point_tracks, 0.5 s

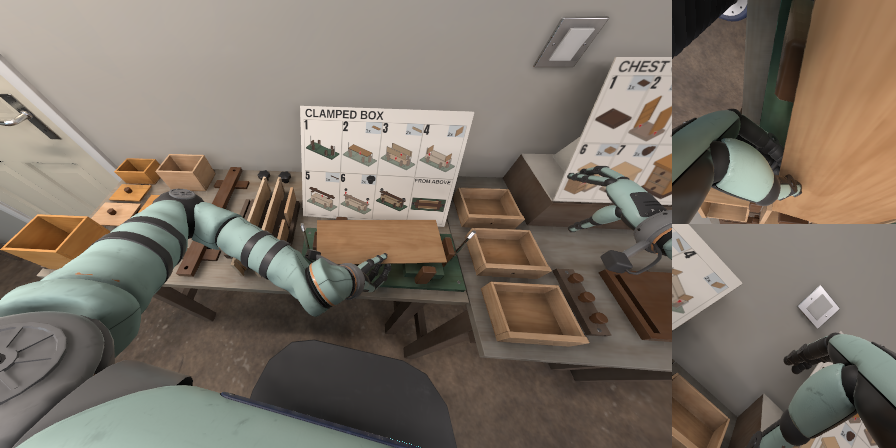R 452 -42 423, 6 1 100, 4 -100 0, 81, tips 13 -10 103, 18 89 104, 3 90 105. L 107 83 517, 65 -55 52, -29 -82 -50, 0, tips 8 -31 105, 17 -39 103, 2 -47 107. Base. Head 12 48. Camera 549, -2 -58 -81
0: (663.9, 191.8, 0.303)
1: (573.4, 227.6, 0.423)
2: (575.5, 174.4, 0.423)
3: (0.013, -0.010, 0.103)
4: (0.018, 0.089, 0.104)
5: (0.003, 0.090, 0.105)
10: (349.0, 296.5, 0.454)
11: (380.5, 255.8, 0.512)
12: (382.1, 262.2, 0.522)
13: (0.008, -0.031, 0.105)
14: (0.017, -0.039, 0.103)
15: (0.002, -0.047, 0.107)
base: (0.000, 0.000, 0.000)
head: (0.210, 0.838)

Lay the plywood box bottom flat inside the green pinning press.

0: (664.8, 192.2, 0.303)
1: (573.9, 228.0, 0.422)
2: (576.0, 174.7, 0.423)
10: (349.1, 292.9, 0.462)
11: (378.5, 261.4, 0.540)
12: (380.3, 268.8, 0.544)
13: (0.015, -0.058, 0.093)
14: (0.017, -0.031, 0.098)
15: (0.004, -0.035, 0.101)
